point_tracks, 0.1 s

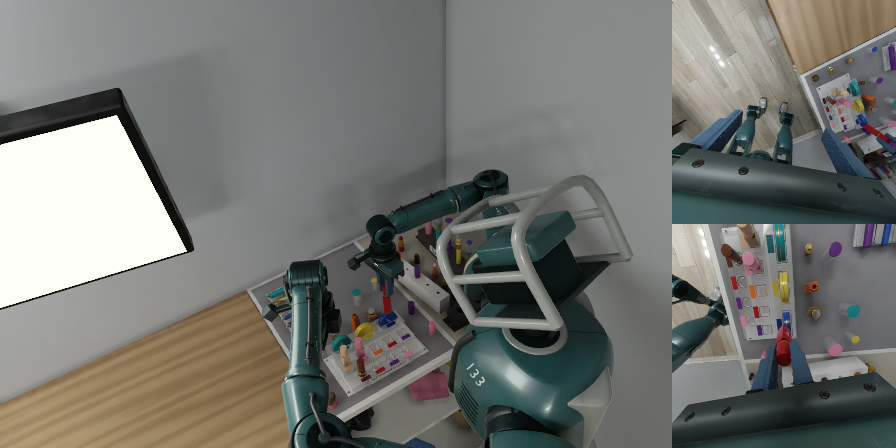R 137 178 1468, 12 78 61, -59 -44 68, 18. L -24 257 1086, 13 78 62, 18 -63 76, 110. Base. Camera 1253, -13 -78 -62
0: (382.1, 255.1, 1.395)
1: (389.6, 291.4, 1.455)
2: (380.5, 284.2, 1.481)
10: (313.9, 310.1, 1.011)
11: (328.9, 325.2, 1.135)
12: (316.4, 377.3, 1.037)
base: (0.000, 0.000, 0.000)

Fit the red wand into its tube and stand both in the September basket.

0: (381.9, 267.4, 1.378)
1: (391.1, 301.4, 1.444)
2: (379.4, 298.4, 1.458)
10: (313.8, 310.1, 1.012)
11: (328.9, 325.3, 1.135)
12: (316.3, 377.3, 1.037)
